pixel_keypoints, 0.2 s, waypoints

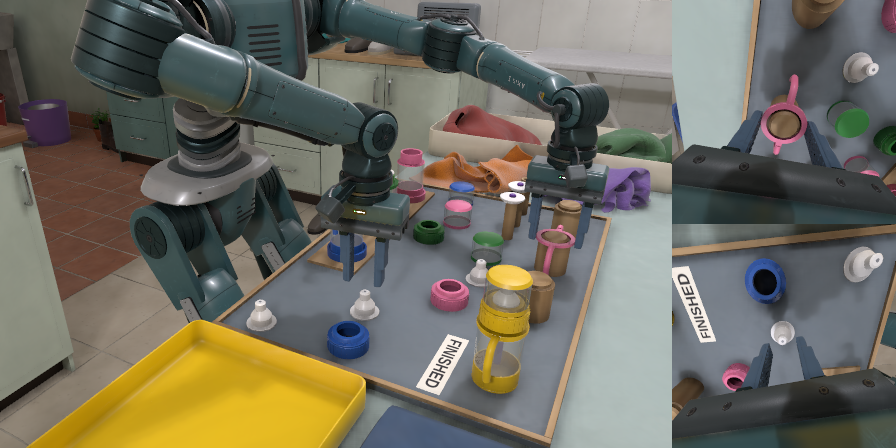R 39 70 813, 0 90 44, -94 -15 32, 34. L 353 18 923, 1 90 44, -88 -20 43, 59. Base. Camera 1291, 0 -90 -43

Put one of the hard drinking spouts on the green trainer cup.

L732392491695492490744506492 B500500500
